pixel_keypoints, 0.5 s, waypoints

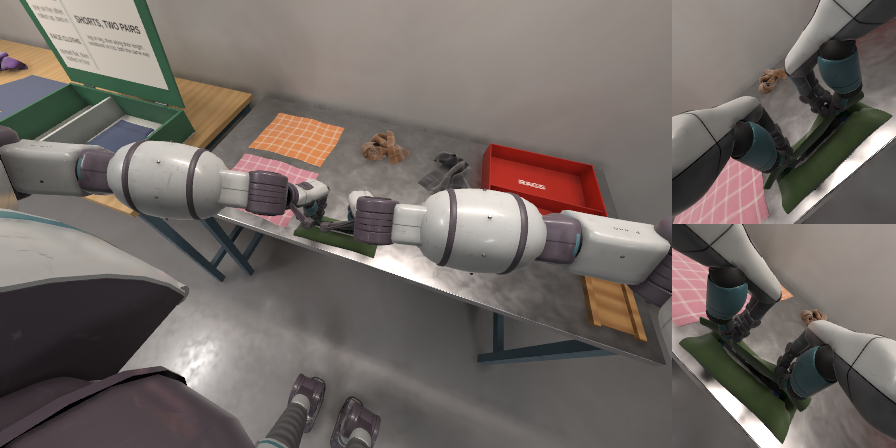R 60 2 704, 0 50 87, 5 -87 50, 0, tips 21 53 151, 34 67 154, 6 65 152. L -58 -28 724, 2 50 86, -53 74 -42, 0, tips 17 -50 153, 29 -61 154, 5 -64 155. Base. Head 24 57. Camera 670, 0 -54 -84

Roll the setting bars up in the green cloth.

R526451502522491506522482505t503524488i495480491m500496497 L478435504480476507484468506t508466485i499522490m502513494 E500500
